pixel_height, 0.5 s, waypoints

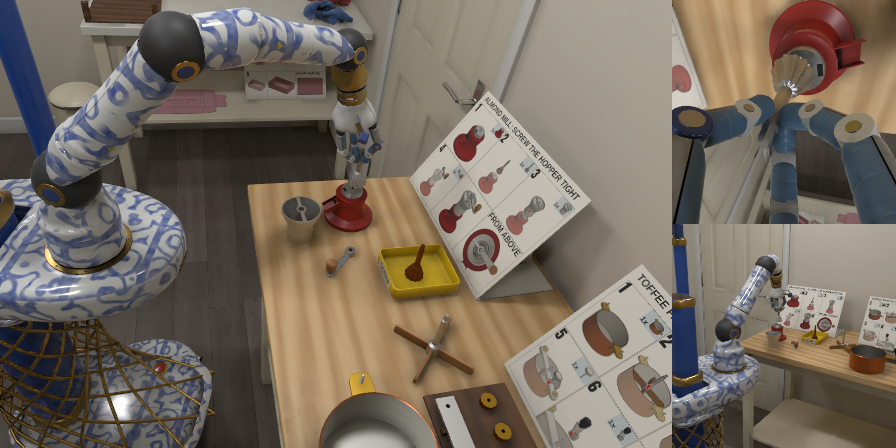R 113 609 895, 21 97 8, -93 17 33, 4, tips 0 -16 146, 4 2 144, -8 4 146. Base. Camera 788, 7 67 74, 99 -11 0

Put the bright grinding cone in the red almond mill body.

R353158173508500500496t500514492i494496496m511484490 B500500500
